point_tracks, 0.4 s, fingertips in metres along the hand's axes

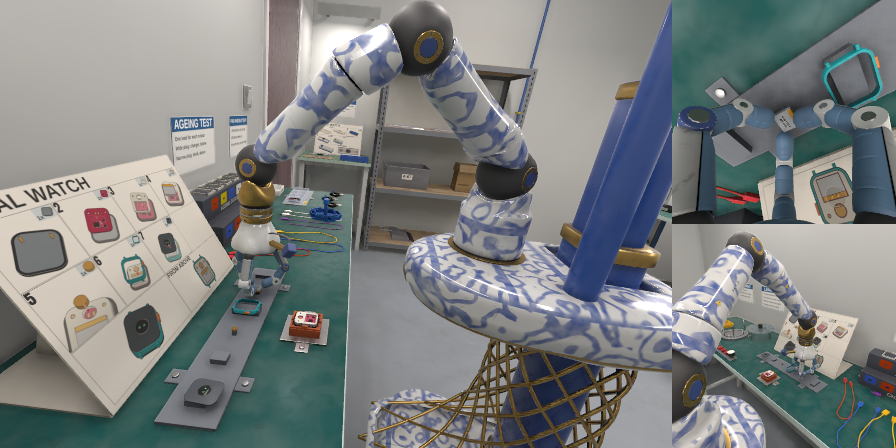R -164 131 650, -9 94 33, -92 5 -40, 20, tips 0 -19 132, 15 9 133, -15 9 133. Camera 1170, 9 -94 -33
0: (255.4, 232.6, 0.610)
1: (264.6, 285.7, 0.658)
2: (244.9, 288.3, 0.642)
3 thumb: (0.000, -0.019, 0.132)
4 index: (0.015, 0.009, 0.133)
5 middle: (-0.015, 0.009, 0.133)

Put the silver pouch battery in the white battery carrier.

0: (255.3, 232.6, 0.610)
1: (260.9, 286.2, 0.655)
2: (248.8, 287.7, 0.645)
3 thumb: (0.000, -0.016, 0.131)
4 index: (0.011, 0.006, 0.130)
5 middle: (-0.010, 0.006, 0.131)
